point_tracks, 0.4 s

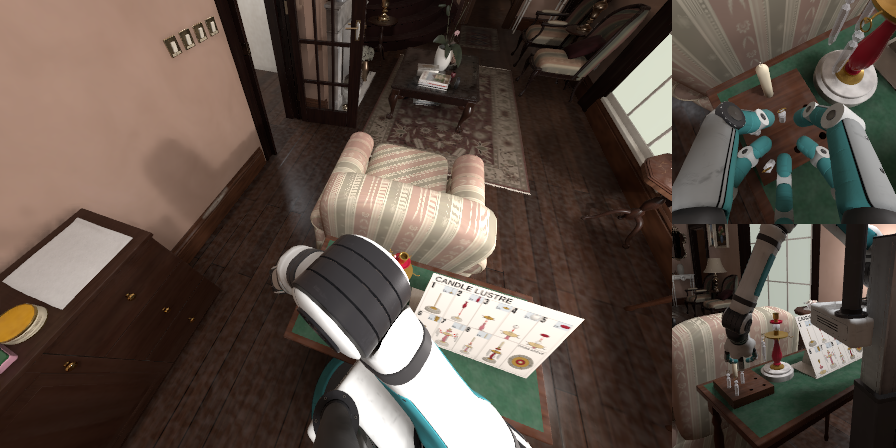R -15 165 825, 50 7 86, -9 100 -3, 40, tips 0 -30 147, 29 -10 147, 14 18 147, -18 25 146, -21 -7 147. Base. Camera 1705, 0 -56 -83
0: (311.6, 271.5, 0.721)
1: (331.6, 259.6, 0.826)
2: (330.2, 275.9, 0.824)
3: (0.000, -0.030, 0.147)
4: (0.029, -0.010, 0.147)
5: (0.014, 0.018, 0.147)
6: (-0.018, 0.025, 0.146)
7: (-0.021, -0.007, 0.147)
base: (0.000, 0.000, 0.000)

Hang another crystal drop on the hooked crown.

0: (306.2, 280.8, 0.718)
1: (320.7, 262.0, 0.828)
2: (323.7, 277.9, 0.830)
5: (0.014, 0.019, 0.146)
6: (-0.018, 0.024, 0.146)
